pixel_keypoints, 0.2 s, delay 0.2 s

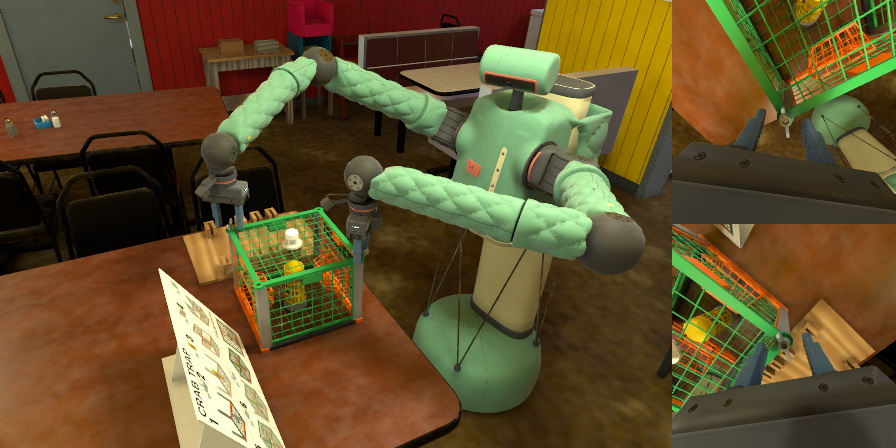R -285 -2 1286, 0 85 52, -98 -11 18, 50. L 61 69 1178, 0 85 53, 30 -50 81, 50. Camera 903, 0 -85 -53

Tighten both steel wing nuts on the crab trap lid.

R388437499406495512380501487 L525476501519529501528552500
